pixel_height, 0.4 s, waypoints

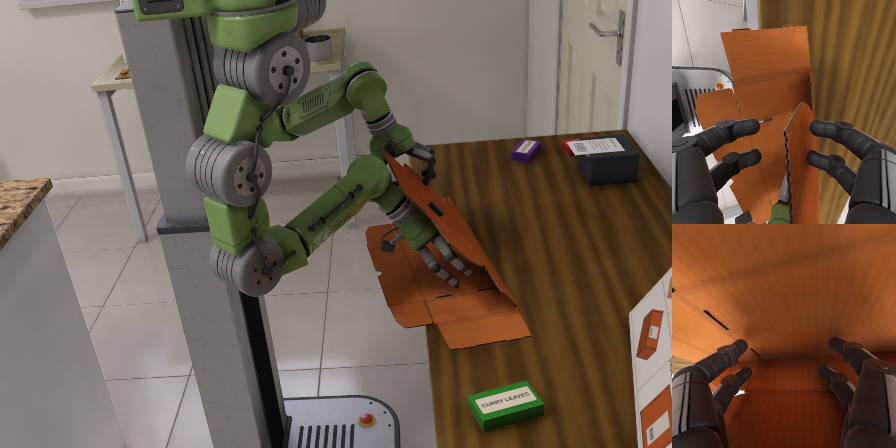R 158 815 1258, 64 76 -9, 10 4 99, 89, tips 18 -48 146, 18 57 146, -18 48 147, -18 -48 147. L 89 734 1449, 35 94 -1, 94 -35 -6, 48, tips 19 32 131, 18 -32 131, -18 -32 131, -18 33 131. Base. Camera 849, -5 49 87, 99 11 0

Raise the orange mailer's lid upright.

R462261036504499529491t500500500i500492500m500501500r500499500 L394223054499500501501t500500500i500499500m500499500r500498500 B500500500
